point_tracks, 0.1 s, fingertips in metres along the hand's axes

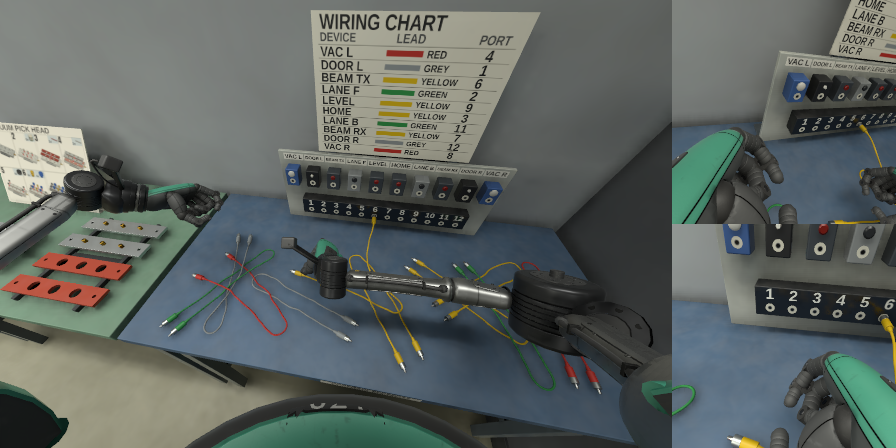R -76 104 621, -50 44 74, 37 -67 65, 11, tips 18 29 106, 18 66 108, 6 44 75, -10 40 66, -22 39 60. L -290 -19 545, 73 60 31, -24 66 -71, 11, tips 17 -28 106, 17 -66 108, 6 -43 74, -10 -40 66, -22 -39 60. Base. Head 0 45. Camera 594, 0 -70 -72
0: (328.5, 244.5, 0.532)
1: (305.2, 264.9, 0.611)
2: (310.2, 256.2, 0.632)
3 thumb: (0.018, 0.029, 0.106)
4 index: (0.018, 0.066, 0.108)
5 middle: (0.006, 0.044, 0.075)
6 ring: (-0.010, 0.040, 0.066)
7 little: (-0.022, 0.039, 0.060)
10: (167.8, 182.7, 0.507)
11: (211.5, 219.5, 0.534)
12: (219.4, 211.3, 0.556)
13 thumb: (0.017, -0.028, 0.106)
14 index: (0.017, -0.066, 0.108)
15 middle: (0.006, -0.043, 0.074)
16 ring: (-0.010, -0.040, 0.066)
17 little: (-0.022, -0.039, 0.060)
base: (0.000, 0.000, 0.000)
head: (-0.002, 0.784)

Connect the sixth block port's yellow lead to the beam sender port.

0: (327.1, 251.4, 0.553)
1: (304.7, 270.3, 0.633)
2: (309.5, 261.5, 0.653)
10: (167.6, 182.6, 0.507)
11: (211.3, 219.4, 0.533)
12: (219.3, 211.2, 0.556)
head: (-0.001, 0.782)
